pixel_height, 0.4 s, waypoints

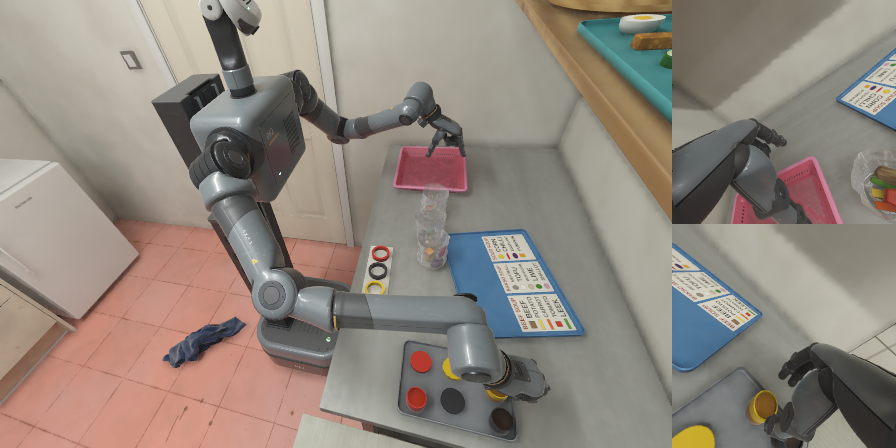R 262 701 217, 1 100 1, 100 0 -4, 52, tips 17 13 124, 27 81 125, 6 81 125, -13 40 66. L 311 592 925, 0 100 0, -100 0 8, 69, tips 17 13 122, 29 -101 125, 6 -44 75, -13 -40 66. Base. Camera 780, -9 69 72, 99 13 0

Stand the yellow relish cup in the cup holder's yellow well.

R498387037500500500499t500500500i500500500m500500500r500500501 L446151187500500500501t500500500i500496499m500500500r500500500 B500500500
